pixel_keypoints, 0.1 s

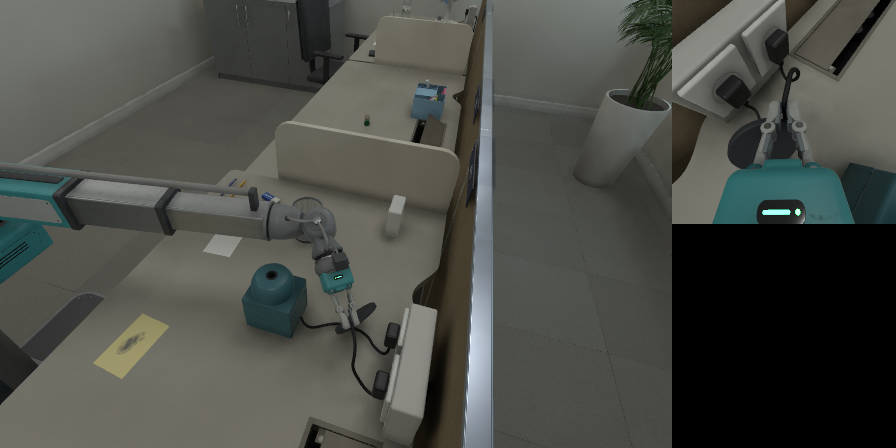R 26 183 687, 31 92 -26, -93 24 -26, 5. Camera 697, 3 -75 -67

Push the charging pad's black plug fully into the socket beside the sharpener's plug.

R490552496514638486505643488
